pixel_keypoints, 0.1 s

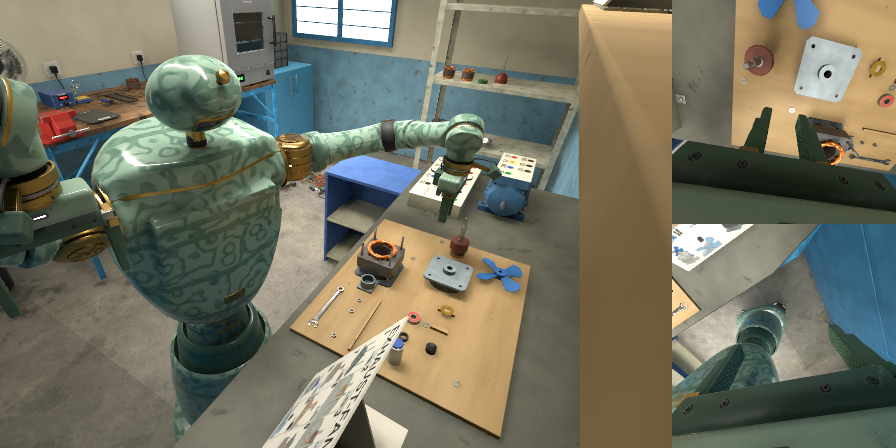R -333 72 442, -3 83 56, -72 37 -59, 110. L 279 -26 900, -4 83 56, -51 47 -72, 32. Base. Camera 633, 3 -83 -56

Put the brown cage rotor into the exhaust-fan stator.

R193460499 L634415513620484513625472512 B500500500
